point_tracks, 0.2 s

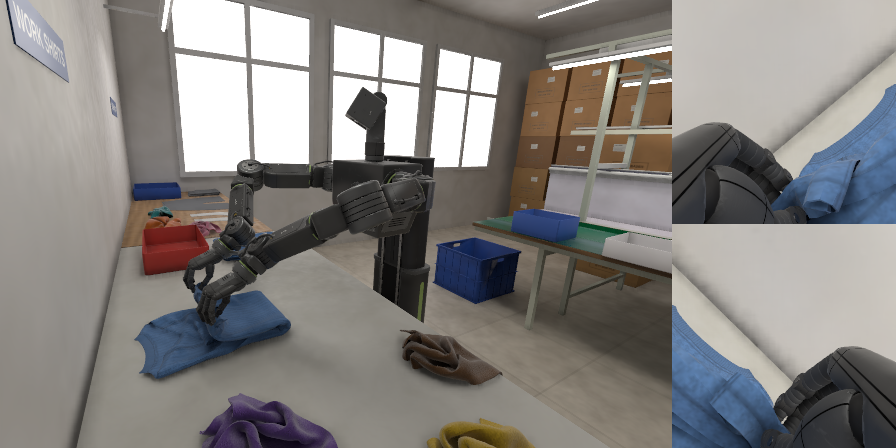R -397 185 934, -22 97 12, -81 -11 -58, 3, tips 15 34 103, 17 50 105, 4 49 105, -10 45 102, -23 46 92. L -298 224 785, -22 97 11, 80 11 59, 4, tips 14 -34 103, 18 -51 105, 3 -50 105, -11 -46 103, -23 -46 92. Base. Camera 514, 3 -97 -24
0: (203.6, 247.2, 0.919)
1: (200.6, 287.4, 0.940)
2: (192.2, 287.4, 0.927)
3: (0.015, 0.034, 0.103)
4: (0.017, 0.050, 0.105)
5: (0.004, 0.049, 0.105)
6: (-0.010, 0.045, 0.102)
7: (-0.023, 0.046, 0.092)
10: (220.2, 268.6, 0.772)
11: (216.3, 315.8, 0.792)
12: (206.1, 316.3, 0.778)
13: (0.014, -0.034, 0.103)
14: (0.018, -0.051, 0.105)
15: (0.003, -0.050, 0.105)
16: (-0.011, -0.046, 0.103)
17: (-0.023, -0.046, 0.092)
base: (0.000, 0.000, 0.000)

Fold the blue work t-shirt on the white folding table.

0: (192.9, 261.8, 0.912)
1: (188.9, 302.1, 0.931)
2: (181.3, 302.2, 0.919)
3: (0.014, 0.046, 0.098)
4: (0.017, 0.040, 0.102)
5: (0.004, 0.045, 0.103)
10: (207.7, 286.4, 0.764)
11: (202.4, 333.9, 0.782)
12: (193.6, 334.5, 0.770)
13: (0.015, -0.048, 0.097)
14: (0.017, -0.041, 0.102)
15: (0.004, -0.046, 0.103)
16: (-0.011, -0.045, 0.103)
